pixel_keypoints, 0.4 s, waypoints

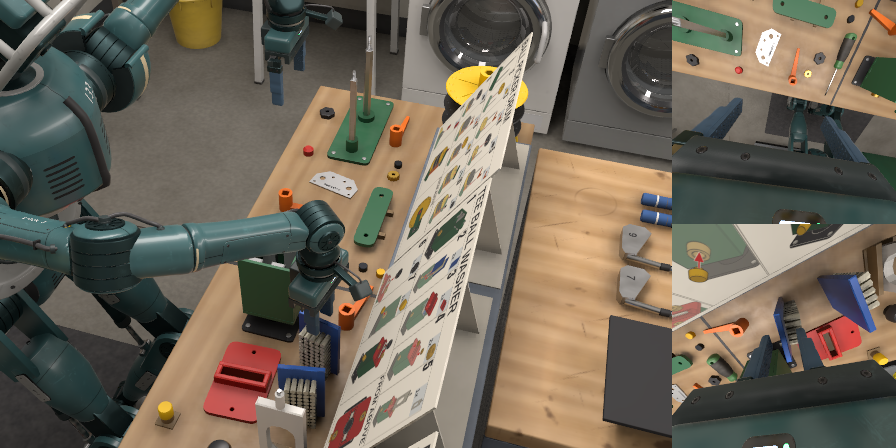R -26 153 1288, -1 72 70, -48 61 -63, 35. L -89 -269 1484, -1 72 69, -29 66 -69, 110. Base. Camera 1137, 1 -72 -69

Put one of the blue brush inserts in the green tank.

R482564500486632491480645508 B500500500
